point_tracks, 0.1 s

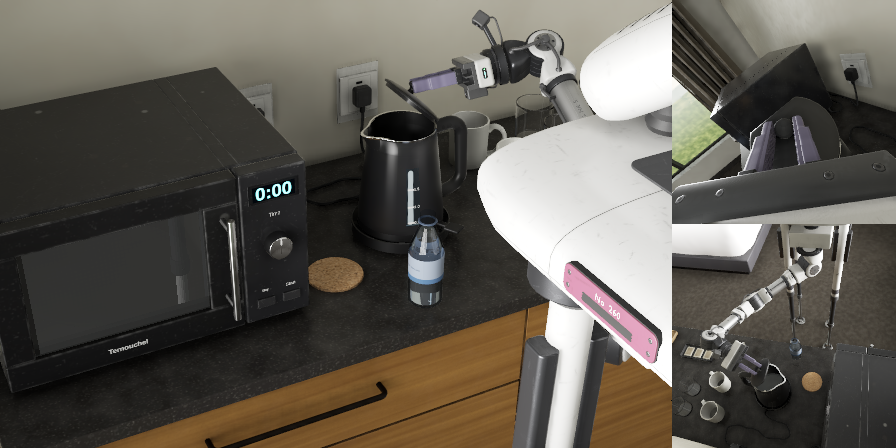R 142 -240 1895, -97 24 -1, -7 -23 97, 23. Camera 1096, -1 -85 -53
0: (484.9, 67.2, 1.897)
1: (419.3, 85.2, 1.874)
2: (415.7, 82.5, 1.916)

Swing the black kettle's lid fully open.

0: (492.9, 71.4, 1.909)
1: (427.5, 80.1, 1.879)
2: (423.3, 79.3, 1.914)
